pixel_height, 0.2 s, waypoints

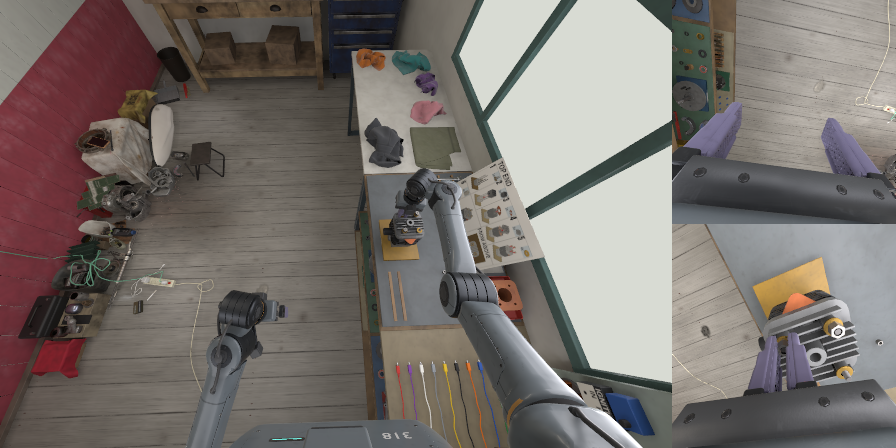R 261 783 390, 0 100 0, 99 0 -15, 12. L -203 719 26, 0 100 0, -100 0 -3, 94. Base. Head -2 66. Camera 1008, 0 92 40, 100 0 0

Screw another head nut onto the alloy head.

R402212225499547500488 L267312288 B500500500
